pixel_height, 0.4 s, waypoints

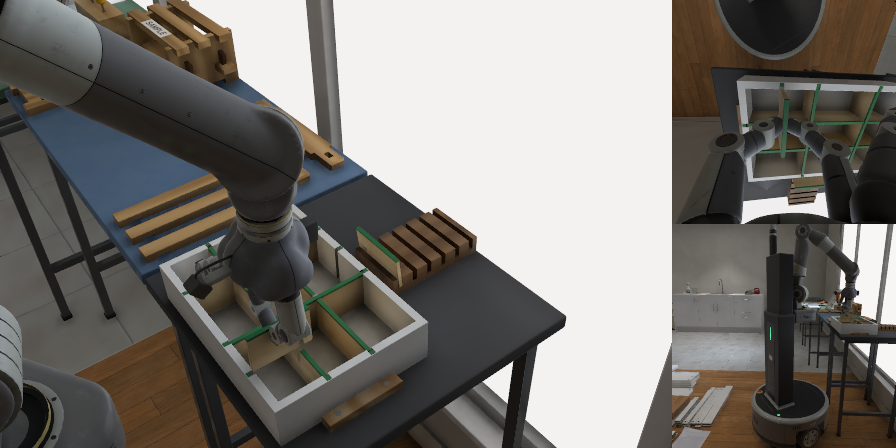R -120 664 634, -7 99 10, -57 -13 81, 0, tips 0 -11 175, 30 126 156, 0 10 177, -30 126 156. Base. Camera 800, -4 62 78, 100 6 0

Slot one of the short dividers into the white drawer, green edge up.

R273328126t500528483i500501499m500457471r500500500 B500500500
